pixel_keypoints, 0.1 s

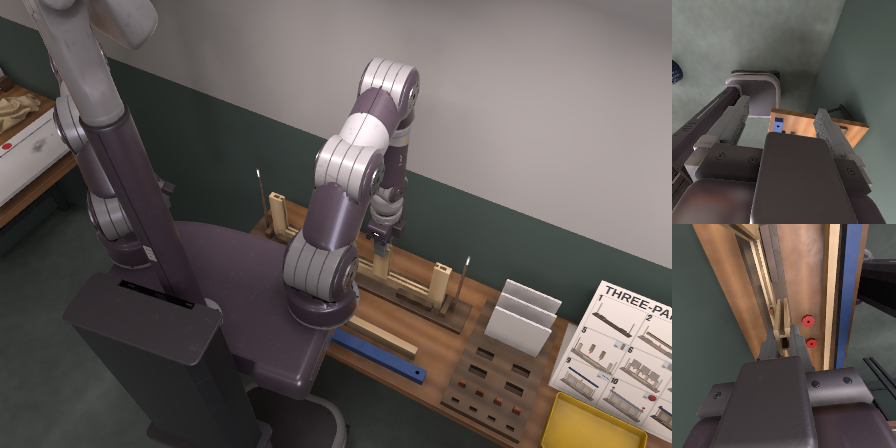R 113 56 1310, 2 62 78, -49 69 -53, 19. L -476 -22 1401, 2 63 78, 49 -68 54, 94. Base. Camera 1276, -2 -62 -78

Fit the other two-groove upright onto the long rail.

R547477520547519515543527522 L302438500 B500500500
